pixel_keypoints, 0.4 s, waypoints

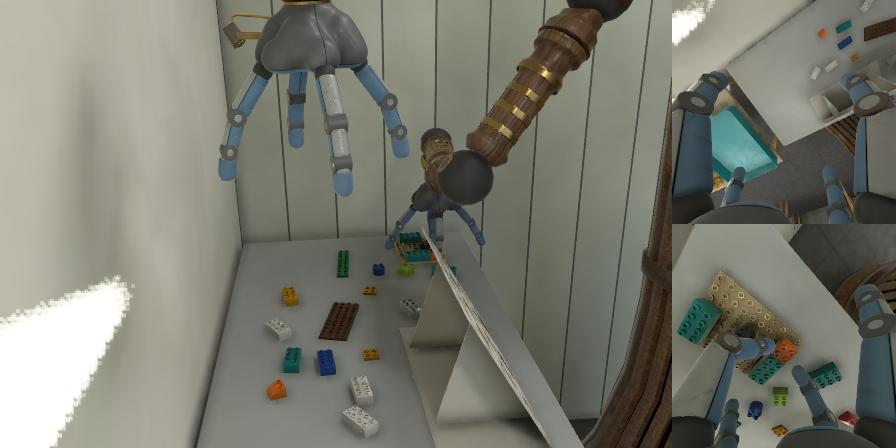R 270 55 1793, 5 93 37, 1 37 -93, 42, tips 0 -31 178, 126 0 172, 0 31 178, -126 0 172. L -24 -83 809, 5 93 37, -29 -34 90, 195, tips 0 110 179, 110 0 179, 0 -110 179, -110 0 179. Camera 769, -5 -93 -37

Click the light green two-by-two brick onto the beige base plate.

R595459490595513493594528489t500497500i520500486m500502500r480500486 L474251500
